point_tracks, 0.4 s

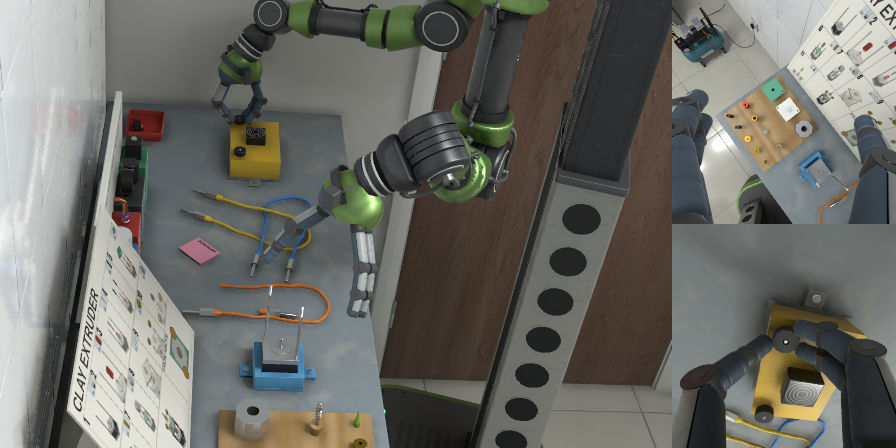R -202 -225 2272, -8 78 62, 92 -19 35, 19, tips 0 -19 144, 12 17 146, -12 17 146. L -29 72 1422, -43 89 12, -79 -44 43, 126, tips 0 75 145, 12 -74 147, -12 -74 147. Base. Camera 1281, 12 -79 -60
0: (239.6, 64.7, 2.198)
1: (229.3, 116.3, 2.265)
2: (246.9, 113.5, 2.279)
3: (0.000, -0.019, 0.144)
4: (0.012, 0.017, 0.146)
5: (-0.012, 0.017, 0.146)
10: (352.7, 195.7, 1.407)
11: (269.8, 252.9, 1.453)
12: (357.4, 304.8, 1.390)
13: (0.000, 0.075, 0.145)
14: (0.012, -0.074, 0.147)
15: (-0.012, -0.074, 0.147)
base: (0.000, 0.000, 0.000)

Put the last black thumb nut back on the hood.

0: (242.5, 63.5, 2.192)
1: (236.8, 119.0, 2.250)
2: (241.4, 107.2, 2.285)
3: (0.000, -0.022, 0.144)
4: (0.012, 0.022, 0.146)
5: (-0.012, 0.021, 0.146)
10: (353.0, 196.0, 1.407)
11: (270.1, 253.2, 1.452)
12: (357.7, 305.1, 1.390)
